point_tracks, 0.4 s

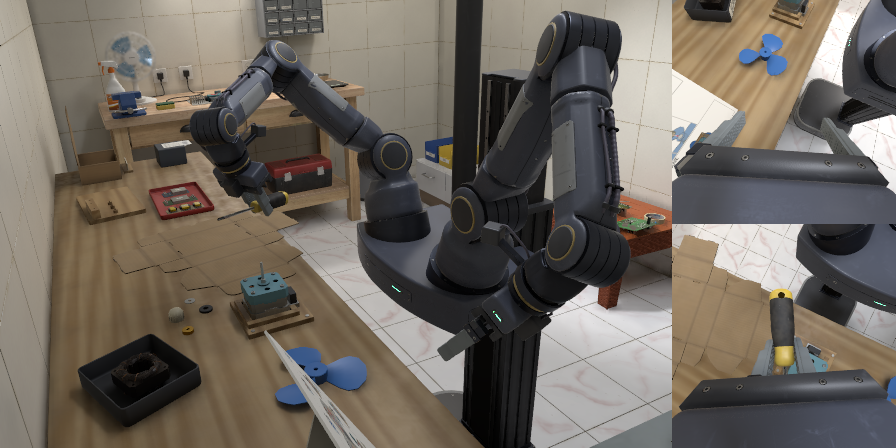R -161 -35 1222, 31 67 68, 82 18 -54, 27. L 195 155 813, -41 55 73, 72 -30 63, 110. Base. Camera 640, -5 -92 -38
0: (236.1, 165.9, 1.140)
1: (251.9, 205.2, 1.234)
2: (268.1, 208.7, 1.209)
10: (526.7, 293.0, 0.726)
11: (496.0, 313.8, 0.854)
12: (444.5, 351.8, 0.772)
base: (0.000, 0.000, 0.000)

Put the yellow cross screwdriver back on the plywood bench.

0: (243.9, 153.0, 1.192)
1: (248.9, 200.6, 1.264)
2: (257.8, 200.5, 1.261)
10: (526.7, 292.9, 0.726)
11: (496.2, 313.7, 0.854)
12: (444.7, 351.7, 0.772)
